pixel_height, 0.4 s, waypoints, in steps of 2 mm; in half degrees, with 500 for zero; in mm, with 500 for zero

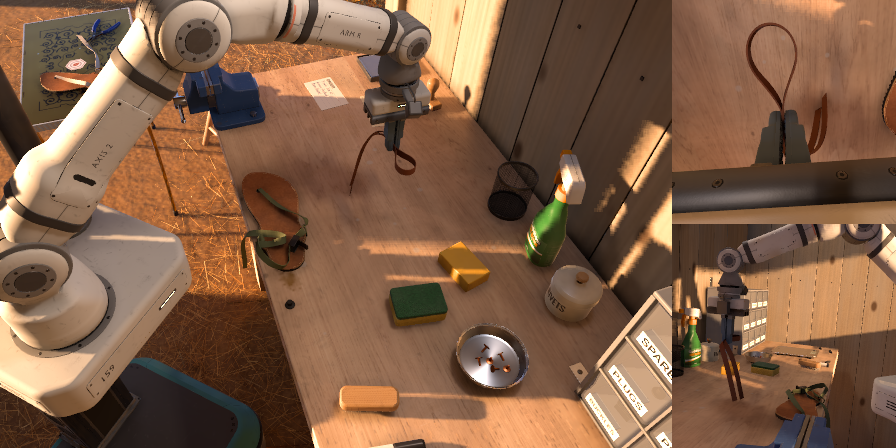R 113 703 810, 0 100 0, -96 0 -29, 3. Camera 1748, 0 76 65, 100 0 0

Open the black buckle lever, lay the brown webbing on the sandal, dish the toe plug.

R352118544500499500498
